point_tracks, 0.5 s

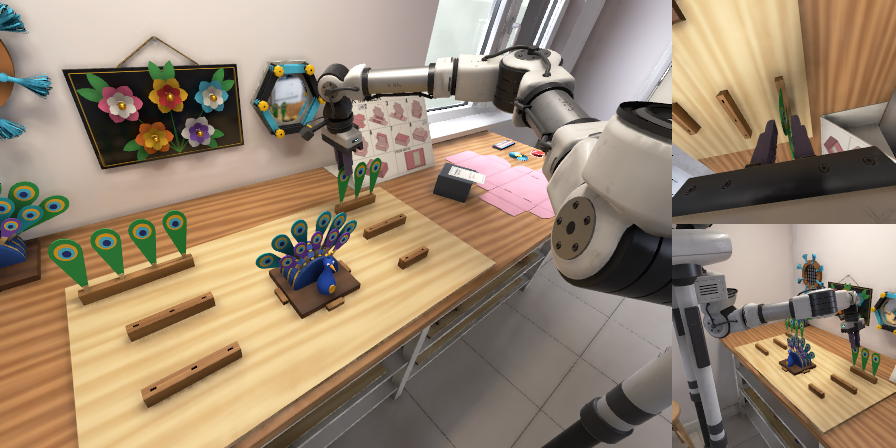R 24 -148 833, 12 70 71, -59 -52 62, 20. Base. Camera 527, 8 -80 -59
0: (339.0, 126.4, 0.748)
1: (348.7, 170.6, 0.820)
2: (339.6, 164.5, 0.845)
base: (0.000, 0.000, 0.000)

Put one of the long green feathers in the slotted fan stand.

0: (338.7, 128.6, 0.751)
1: (346.0, 170.9, 0.830)
2: (341.4, 167.7, 0.842)
